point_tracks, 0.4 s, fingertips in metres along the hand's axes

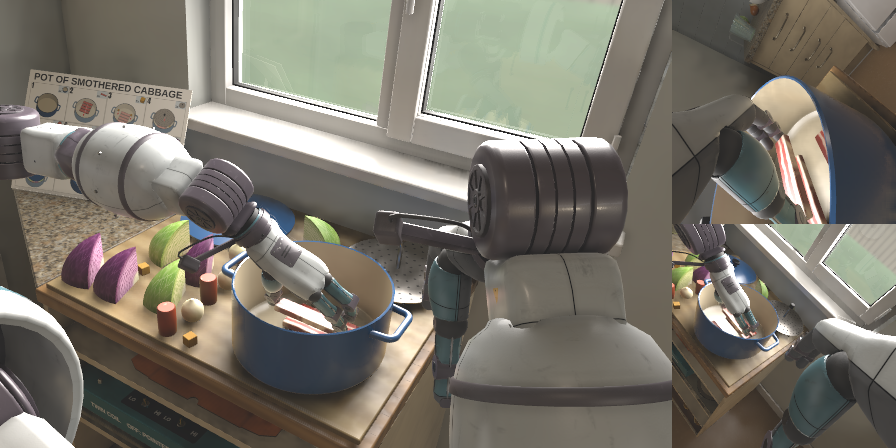R 110 118 592, -8 87 48, 11 -47 87, 119, tips 21 -14 152, 30 130 154, 6 130 154. L -45 142 937, 14 62 77, -89 -25 37, 109, tips 21 10 153, 29 -121 154, 5 -118 155. Base. Camera 672, 9 -87 -48
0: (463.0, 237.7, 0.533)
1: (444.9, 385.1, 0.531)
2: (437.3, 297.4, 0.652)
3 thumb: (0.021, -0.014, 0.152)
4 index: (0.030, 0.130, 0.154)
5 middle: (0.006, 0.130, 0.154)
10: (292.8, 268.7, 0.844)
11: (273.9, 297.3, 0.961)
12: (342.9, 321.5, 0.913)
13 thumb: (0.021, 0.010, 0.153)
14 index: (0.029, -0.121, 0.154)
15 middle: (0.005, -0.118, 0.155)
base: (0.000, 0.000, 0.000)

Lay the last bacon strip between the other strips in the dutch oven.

0: (463.2, 237.5, 0.533)
1: (445.0, 385.0, 0.531)
2: (437.4, 297.2, 0.652)
5 middle: (0.006, 0.130, 0.155)
10: (291.0, 297.1, 0.869)
11: (276.6, 323.1, 0.983)
12: (335.8, 344.9, 0.941)
13 thumb: (0.022, 0.001, 0.155)
14 index: (0.030, -0.112, 0.155)
15 middle: (0.006, -0.118, 0.154)
